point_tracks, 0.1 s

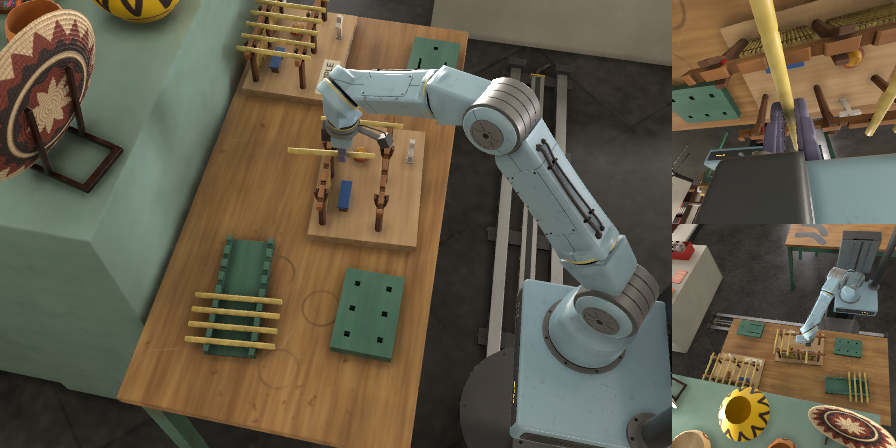R 14 -148 1383, 1 53 85, 12 -84 53, 11. Base. Camera 1294, 0 -53 -85
0: (341.8, 116.6, 1.281)
1: (340.8, 159.7, 1.375)
2: (342.5, 148.5, 1.391)
base: (0.000, 0.000, 0.000)

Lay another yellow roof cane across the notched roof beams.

0: (359.0, 100.9, 1.300)
1: (357.1, 142.5, 1.397)
2: (358.1, 135.4, 1.407)
